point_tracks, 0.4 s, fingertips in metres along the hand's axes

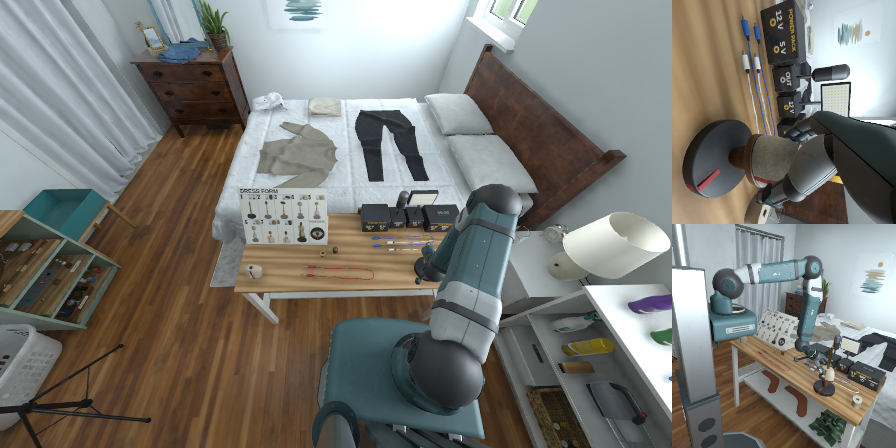R 439 156 1002, 61 36 71, -19 -80 57, 73, tips 15 3 125, 21 91 125, 4 90 125. Base. Head 7 55. Camera 1019, 0 -58 -81
0: (424.3, 250.6, 0.917)
1: (437.8, 267.4, 0.975)
2: (428.6, 248.9, 1.028)
3 thumb: (0.015, 0.003, 0.125)
4 index: (0.021, 0.091, 0.125)
5 middle: (0.004, 0.090, 0.125)
base: (0.000, 0.000, 0.000)
head: (0.122, 0.952)

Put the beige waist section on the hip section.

0: (422.2, 249.3, 0.895)
1: (436.1, 266.1, 0.955)
2: (426.3, 247.4, 1.008)
5 middle: (0.004, 0.091, 0.125)
